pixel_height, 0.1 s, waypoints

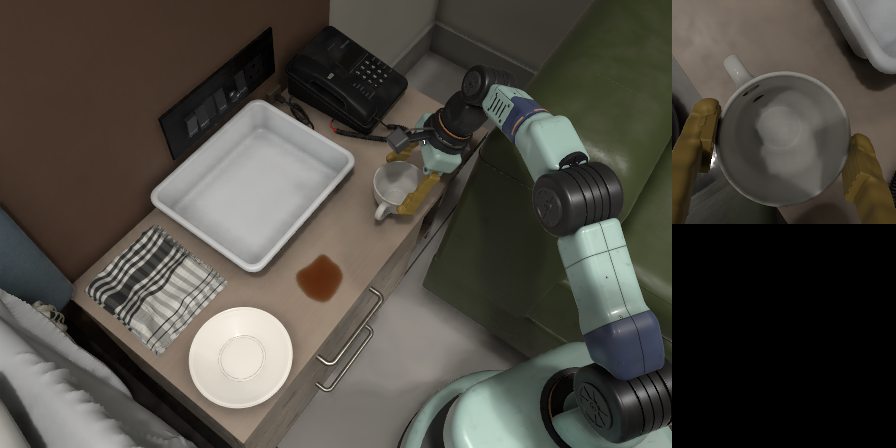R 135 735 508, -38 92 -5, -12 0 99, 85. Camera 811, 3 86 50, 100 -4 0

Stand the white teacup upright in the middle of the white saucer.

R376194117500499499490
